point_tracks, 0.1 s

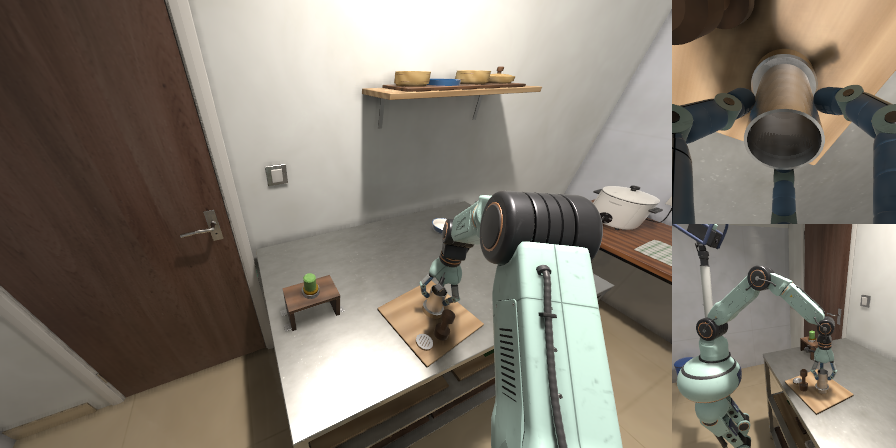R 338 235 800, 0 83 55, -44 -50 75, 49, tips 0 -32 147, 29 16 146, -28 16 147. Base. Camera 733, 0 -83 -55
0: (446.0, 267.1, 0.734)
1: (444.9, 301.3, 0.774)
2: (429.2, 286.4, 0.826)
3: (0.000, -0.032, 0.147)
4: (0.029, 0.016, 0.146)
5: (-0.028, 0.016, 0.147)
base: (0.000, 0.000, 0.000)

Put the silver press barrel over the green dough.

0: (446.0, 267.1, 0.734)
1: (442.7, 299.2, 0.781)
2: (431.1, 288.2, 0.819)
3: (0.000, -0.020, 0.143)
4: (0.013, 0.007, 0.141)
5: (-0.012, 0.008, 0.141)
